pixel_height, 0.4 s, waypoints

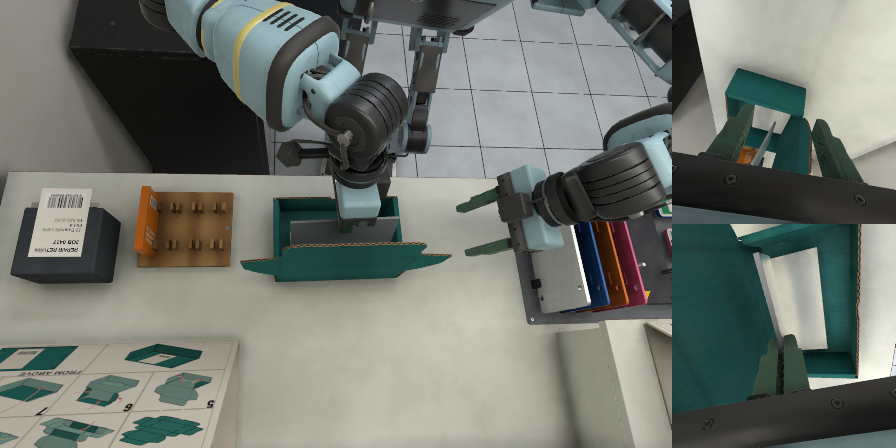R 73 574 198, 1 97 -25, -9 25 96, 3. L 269 578 196, -50 86 -2, 11 4 -99, 60. Base. Camera 724, 10 94 32, 99 -10 0

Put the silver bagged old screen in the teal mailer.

R341237096469500497499 L470228146 B500500500
